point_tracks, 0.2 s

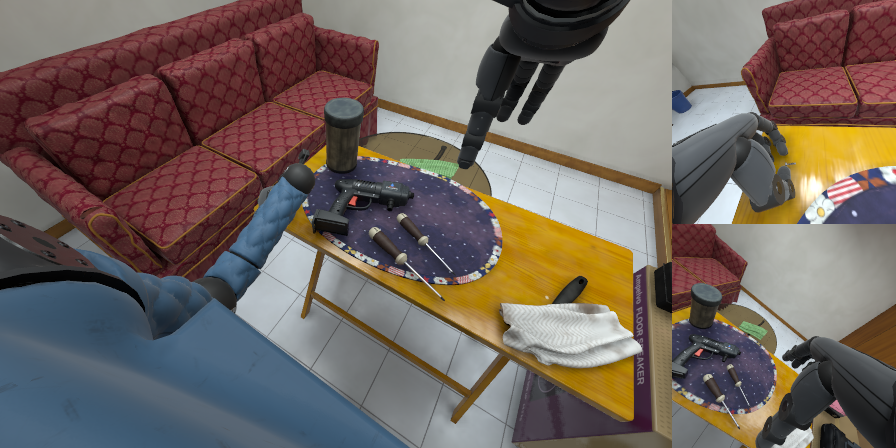R 171 -109 325, 0 64 77, 55 -64 53, 96, tips 17 -13 122, 29 106 124, 6 107 125, -18 107 121. L -153 -49 809, 16 31 94, 99 -2 -16, 6, tips 17 -30 108, 25 -62 109, 6 -44 75, -13 -40 67. Camera 1336, 0 -64 -77
0: (540.9, -1.2, 0.233)
1: (467.3, 154.3, 0.295)
2: (495.3, 107.4, 0.356)
3: (0.017, -0.013, 0.122)
4: (0.029, 0.106, 0.124)
5: (0.006, 0.107, 0.125)
6: (-0.018, 0.107, 0.121)
10: (265.6, 188.5, 0.696)
11: (286.2, 206.0, 0.807)
12: (277.6, 206.2, 0.811)
13: (0.017, -0.030, 0.108)
14: (0.025, -0.062, 0.109)
15: (0.006, -0.044, 0.075)
16: (-0.013, -0.040, 0.067)

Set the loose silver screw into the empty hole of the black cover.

0: (541.0, -1.3, 0.233)
1: (467.3, 154.2, 0.295)
2: (495.3, 107.3, 0.356)
10: (265.6, 189.1, 0.698)
11: (286.2, 206.4, 0.808)
12: (277.6, 206.7, 0.812)
15: (0.006, -0.044, 0.074)
16: (-0.013, -0.040, 0.066)
